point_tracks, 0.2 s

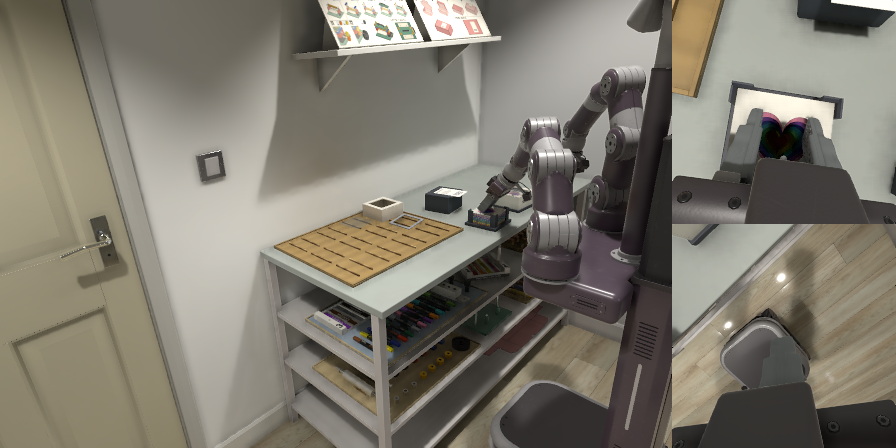R 819 -119 1558, 5 89 46, 97 -15 17, 0. L 555 -65 1607, -32 65 69, 72 -31 62, 40. Base. Camera 1445, -8 -93 -37
0: (569.1, 158.1, 1.502)
1: (560.1, 190.3, 1.556)
2: (565.1, 189.6, 1.559)
10: (503.5, 182.4, 1.524)
11: (488.5, 203.1, 1.626)
12: (480.3, 207.7, 1.589)
base: (0.000, 0.000, 0.000)

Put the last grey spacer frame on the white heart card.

0: (569.1, 158.1, 1.503)
1: (560.1, 190.3, 1.556)
2: (565.1, 189.6, 1.559)
10: (502.8, 178.2, 1.519)
11: (486.8, 199.7, 1.616)
12: (480.7, 203.1, 1.589)
